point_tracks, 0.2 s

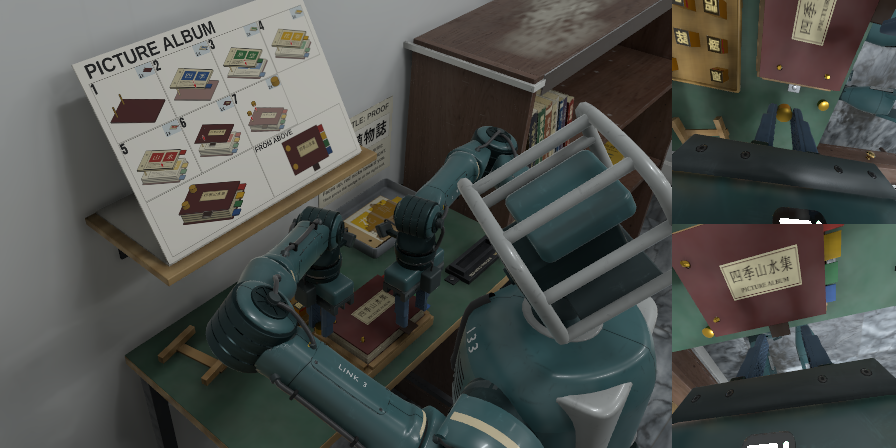R 135 155 1245, 2 80 60, 67 -46 59, 46. L -26 173 1205, 0 80 60, 70 43 -57, 21. Base. Camera 970, 0 -79 -61
0: (414.0, 258.2, 1.173)
1: (399.3, 320.2, 1.226)
2: (421.9, 300.5, 1.264)
10: (319.4, 270.6, 1.133)
11: (328.3, 329.5, 1.193)
12: (311.9, 317.4, 1.216)
base: (0.000, 0.000, 0.000)

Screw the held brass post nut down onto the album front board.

0: (425.2, 243.9, 1.188)
1: (410.3, 305.8, 1.240)
2: (432.3, 286.8, 1.279)
10: (326.8, 260.4, 1.160)
11: (331.5, 315.2, 1.227)
12: (322.7, 310.1, 1.237)
